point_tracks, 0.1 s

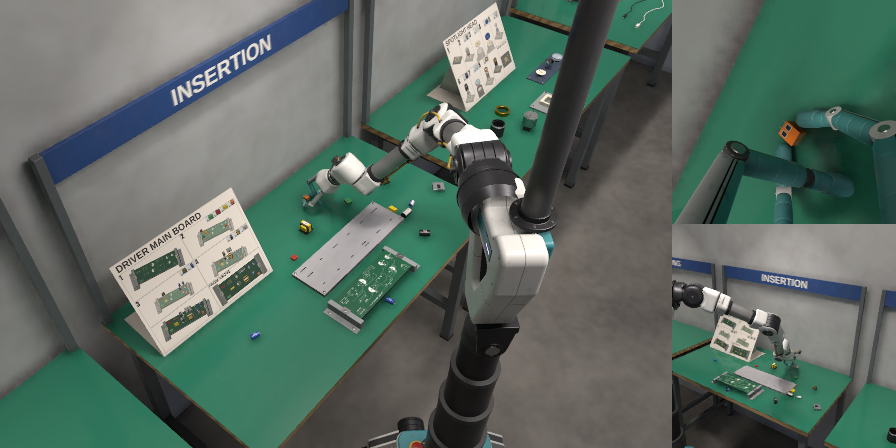R -104 -100 2192, -49 25 83, 60 79 12, 49, tips 0 53 154, 17 10 200, -18 10 200. Base. Camera 1513, 0 -70 -71
0: (321.4, 183.9, 2.092)
1: (298.9, 186.4, 2.188)
2: (311.0, 202.3, 2.196)
3: (0.000, 0.053, 0.154)
4: (0.017, 0.010, 0.200)
5: (-0.018, 0.010, 0.200)
base: (0.000, 0.000, 0.000)

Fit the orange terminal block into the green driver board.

0: (321.4, 184.0, 2.092)
1: (299.3, 186.9, 2.188)
2: (310.6, 201.8, 2.196)
4: (0.013, 0.007, 0.201)
5: (-0.013, 0.007, 0.201)
